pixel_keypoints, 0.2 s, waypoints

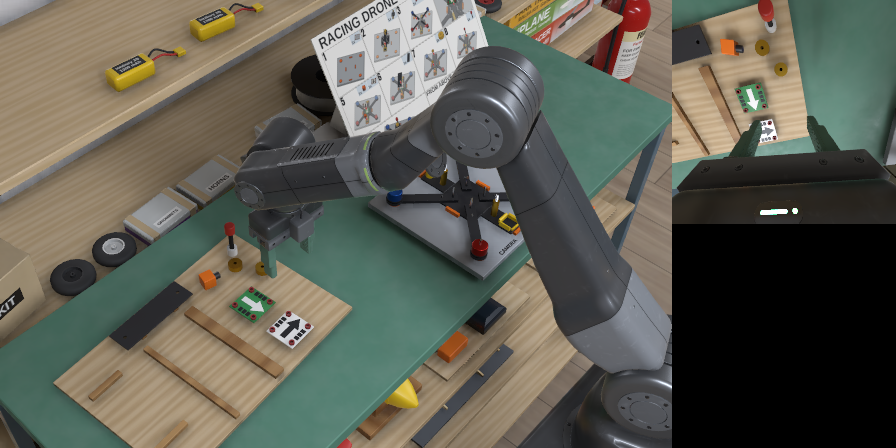R -75 52 1377, 0 69 73, 72 -50 48, 65. Base. Camera 2004, 1 -69 -73

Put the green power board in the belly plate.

R421489496407591495444545498 B500500500
